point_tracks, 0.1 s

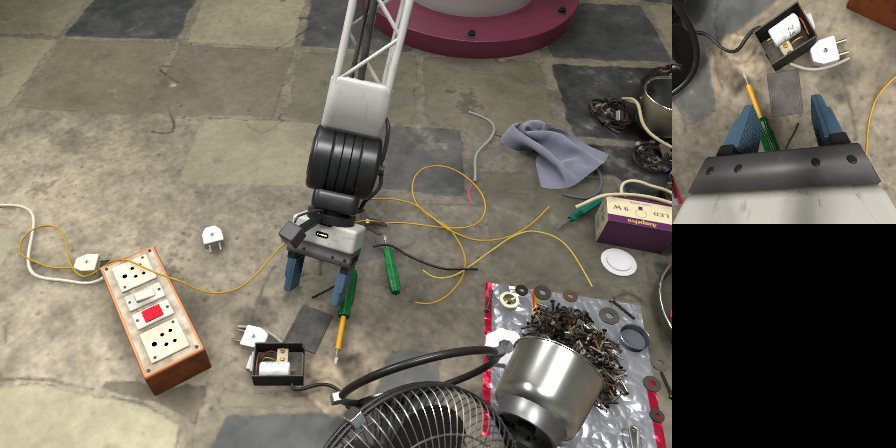R -30 93 822, -21 95 21, -93 -27 25, 62. Camera 746, -1 -65 -76
0: (332.1, 208.3, 0.796)
1: (340.7, 295.2, 0.811)
2: (289.1, 278.7, 0.832)

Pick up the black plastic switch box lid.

0: (331.8, 209.7, 0.796)
1: (340.4, 296.6, 0.812)
2: (288.8, 280.1, 0.832)
